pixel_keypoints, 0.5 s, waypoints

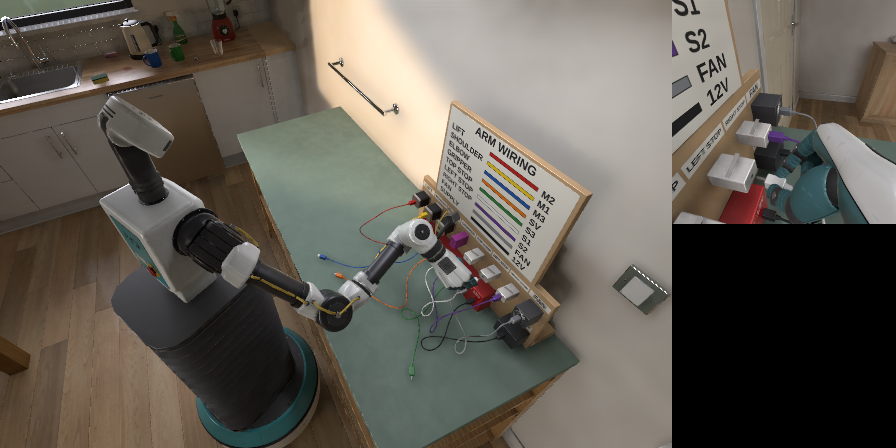R 386 160 1026, 64 40 66, 32 63 -70, 1, tips 18 36 123, 16 58 125, 7 45 62, -10 43 56, -22 42 51. Base. Camera 1039, -6 -69 -72

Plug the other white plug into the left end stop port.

R620561497634578497637582504t501512496i502487495m500500500r500500500l501500500 B500500500
